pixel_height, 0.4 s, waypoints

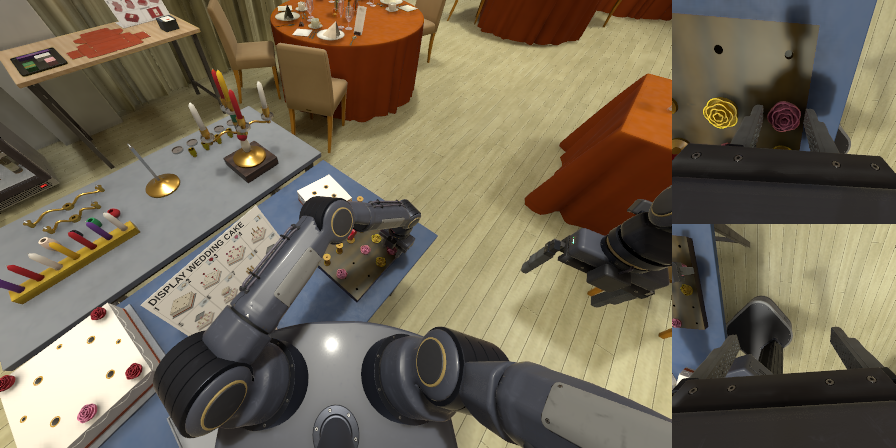R 429 448 167, 0 100 0, 84 0 -55, 110. L 206 810 430, 0 100 0, 72 0 -70, 49. Base. Head -1 56. Camera 829, 0 83 56, 100 0 0

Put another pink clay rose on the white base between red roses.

R561282380 L390249016500500500481 B500500500
